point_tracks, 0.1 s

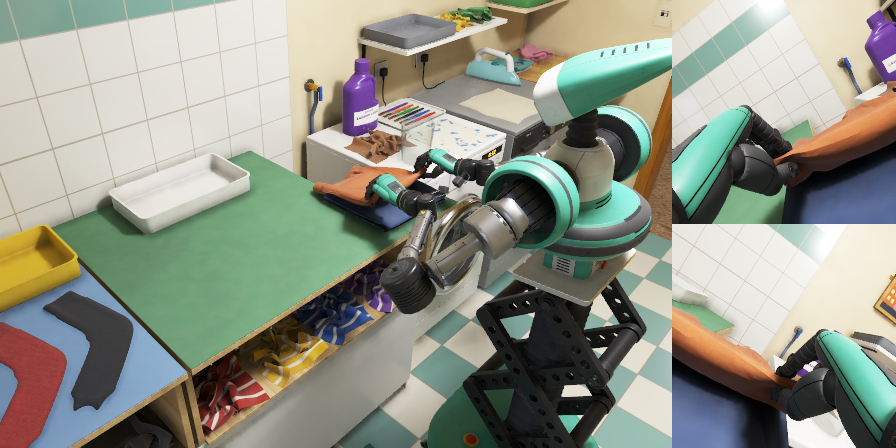R 261 -164 1762, -58 36 73, -51 -86 2, 3, tips 16 34 124, 22 51 126, 9 53 127, -13 49 122, -27 49 109. L 120 -88 1636, -40 25 88, 50 87 -2, 2, tips 16 -34 124, 22 -51 126, 4 -51 126, -13 -49 123, -27 -49 110. Base. Camera 1791, 0 -83 -55
0: (444.5, 154.2, 1.674)
1: (419.1, 174.3, 1.762)
2: (415.4, 168.2, 1.762)
3: (0.016, 0.034, 0.124)
4: (0.022, 0.051, 0.126)
5: (0.009, 0.053, 0.127)
6: (-0.013, 0.049, 0.122)
7: (-0.027, 0.049, 0.109)
10: (396.0, 180.0, 1.530)
11: (377.6, 196.3, 1.635)
12: (373.9, 189.9, 1.636)
13: (0.016, -0.034, 0.124)
14: (0.022, -0.051, 0.126)
15: (0.004, -0.051, 0.126)
16: (-0.013, -0.049, 0.123)
17: (-0.027, -0.049, 0.110)
base: (0.000, 0.000, 0.000)

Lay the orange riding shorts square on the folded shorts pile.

0: (450.1, 160.3, 1.669)
1: (423.3, 178.7, 1.757)
2: (420.2, 173.2, 1.757)
3: (0.021, 0.077, 0.100)
4: (0.018, 0.022, 0.110)
5: (0.005, 0.039, 0.118)
6: (-0.012, 0.047, 0.122)
7: (-0.027, 0.050, 0.109)
10: (401.5, 186.8, 1.525)
11: (381.8, 201.2, 1.631)
12: (378.5, 195.1, 1.631)
13: (0.021, -0.078, 0.099)
14: (0.018, -0.023, 0.111)
15: (0.005, -0.036, 0.118)
16: (-0.012, -0.047, 0.122)
17: (-0.028, -0.050, 0.110)
